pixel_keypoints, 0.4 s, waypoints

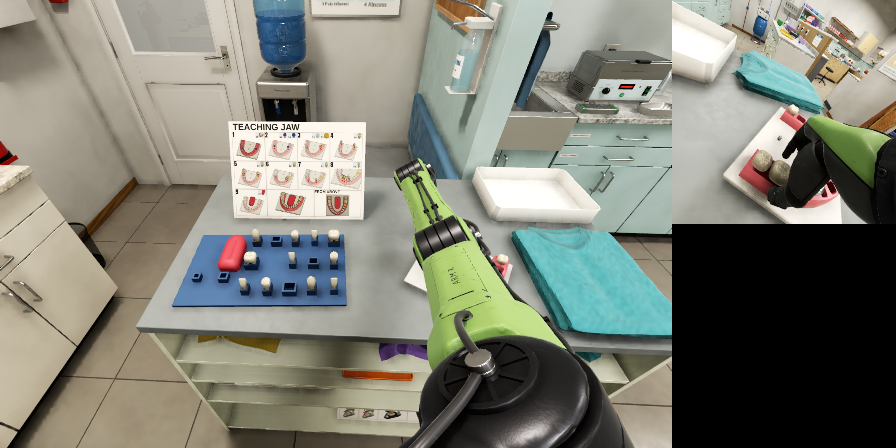R 285 47 851, 1 70 71, 88 33 -35, 30, tips 15 16 124, 15 78 126, 6 43 74, -10 41 65. Base. Head -42 42. Camera 661, 0 -74 -67

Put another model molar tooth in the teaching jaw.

R613470491594515489610524492t500500500i500499500m500500500r500500501 B500500500
